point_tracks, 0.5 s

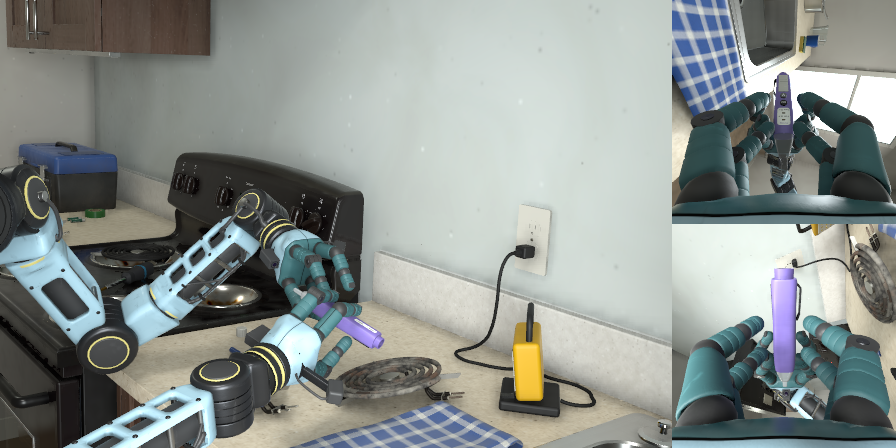R 1 126 1109, 57 -30 76, -22 84 49, 37, tips 19 -27 131, 19 26 131, -19 26 131, -19 -26 131. L -6 101 1152, 50 51 -70, 22 -86 -47, 30, tips 19 23 131, 19 -23 131, -19 -17 134, -19 17 134. Camera 514, 4 -98 -19
0: (278.3, 358.6, 1.017)
1: (340.8, 302.7, 1.095)
2: (331.3, 337.0, 1.123)
3: (0.019, -0.027, 0.131)
4: (0.019, 0.026, 0.131)
5: (-0.019, 0.026, 0.131)
6: (-0.019, -0.026, 0.131)
10: (289.6, 250.2, 1.236)
11: (334.4, 282.5, 1.140)
12: (326.4, 312.5, 1.163)
13: (0.019, 0.023, 0.131)
14: (0.019, -0.023, 0.131)
15: (-0.019, -0.017, 0.134)
16: (-0.019, 0.017, 0.134)

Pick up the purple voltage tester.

0: (281.4, 356.5, 1.022)
1: (342.8, 304.2, 1.102)
2: (334.9, 332.3, 1.125)
3: (0.019, -0.022, 0.131)
4: (0.019, 0.020, 0.131)
5: (-0.019, 0.020, 0.131)
6: (-0.019, -0.020, 0.131)
10: (289.5, 250.3, 1.236)
11: (334.4, 282.5, 1.140)
12: (326.4, 312.4, 1.163)
15: (-0.019, -0.005, 0.130)
16: (-0.019, 0.005, 0.130)
